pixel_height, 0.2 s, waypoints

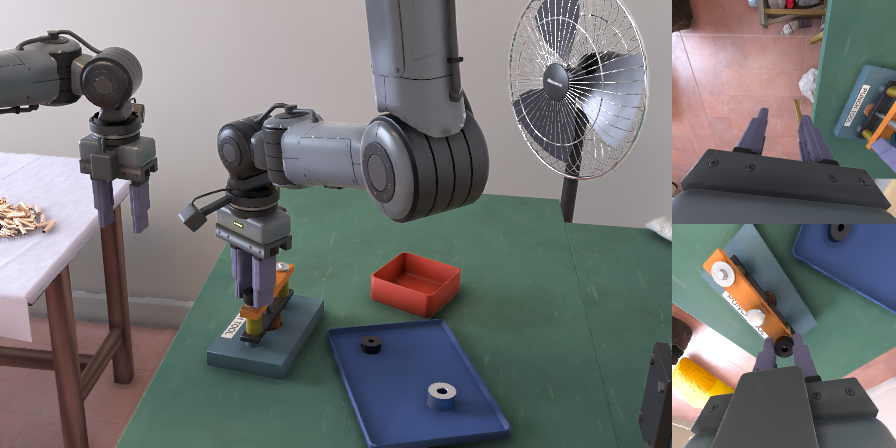R -94 598 1063, 0 100 0, 73 0 -68, 27. L -290 549 1178, 0 100 0, 96 0 -29, 44. Base. Camera 702, 1 42 91, 100 -3 0

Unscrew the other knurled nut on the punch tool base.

R253291104500454500490 L122218153500500500500
